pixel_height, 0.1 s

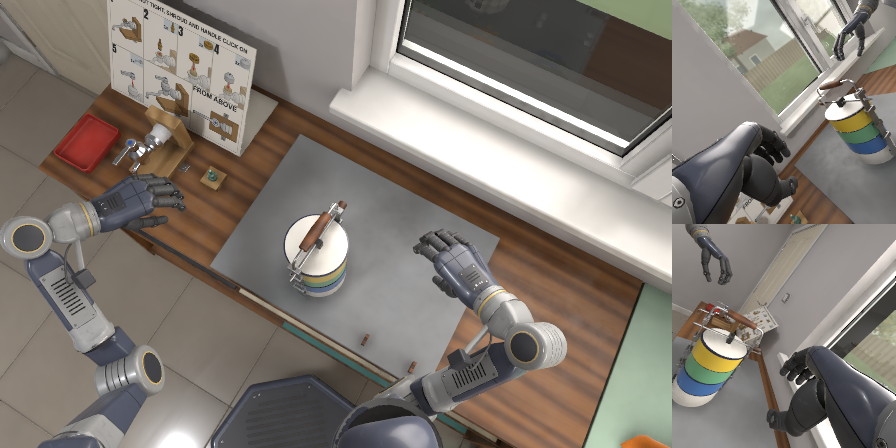R 176 867 230, -25 89 38, -48 -46 75, 52, tips 15 13 124, 21 80 126, 3 80 125, -13 81 122, -28 83 109. L -302 869 330, 38 89 24, -75 45 -48, 29, tips 15 -25 124, 21 -69 126, 4 -69 125, -12 -70 121, -27 -71 109. Base. Camera 1175, 1 94 33, 100 -1 0

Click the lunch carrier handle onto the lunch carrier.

done
